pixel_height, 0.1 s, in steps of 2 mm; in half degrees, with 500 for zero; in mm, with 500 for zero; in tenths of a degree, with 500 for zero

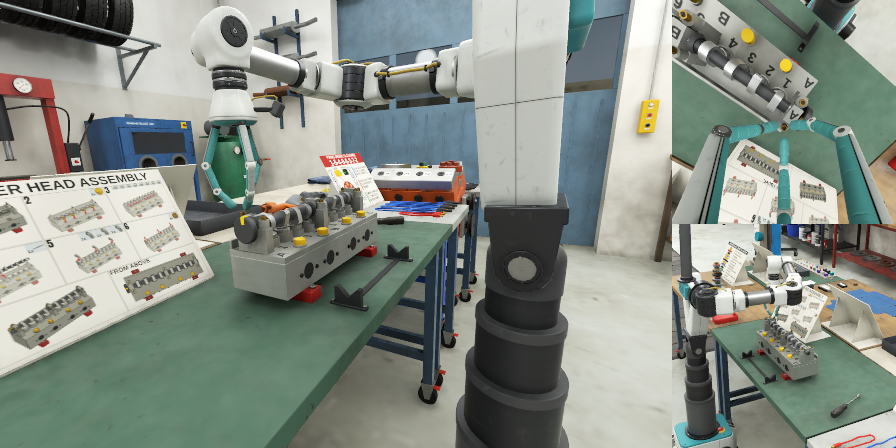R -185 99 625, 0 100 0, -40 0 -92, 21, tips 0 -16 200, 15 8 200, -16 9 199. Base. Camera 1083, -1 23 97, 100 4 0

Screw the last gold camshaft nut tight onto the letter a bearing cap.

R241204490499475499490t500506500i495497500m504498500 B500500500
